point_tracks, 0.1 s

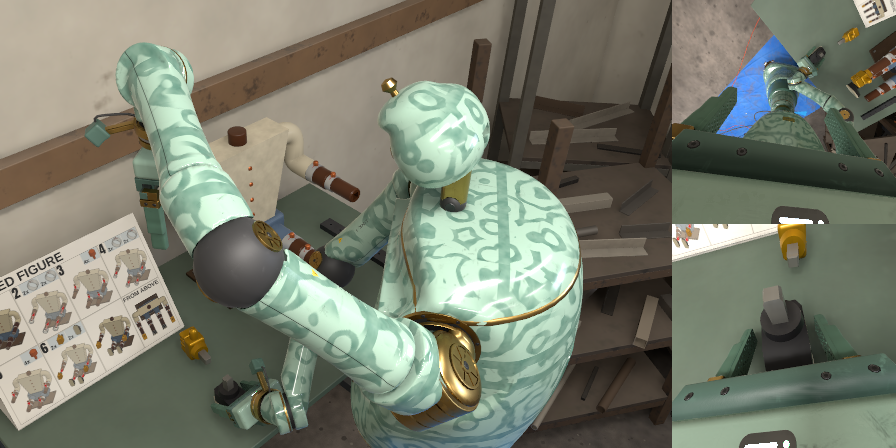R -224 371 1548, -64 6 76, 67 -45 59, 72. L -225 -14 1009, -2 79 61, 16 -60 78, 110. Base. Camera 1268, 2 -79 -61
0: (262.0, 403.5, 1.456)
1: (213.9, 408.9, 1.520)
2: (246.4, 383.5, 1.575)
10: (163.2, 138.7, 0.935)
11: (188.5, 186.5, 1.060)
12: (157.5, 241.6, 0.958)
base: (0.000, 0.000, 0.000)

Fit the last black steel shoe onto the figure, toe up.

0: (262.3, 403.5, 1.455)
1: (220.0, 404.4, 1.529)
2: (241.2, 387.8, 1.565)
10: (163.3, 138.8, 0.935)
11: (188.6, 186.5, 1.060)
12: (157.6, 241.6, 0.958)
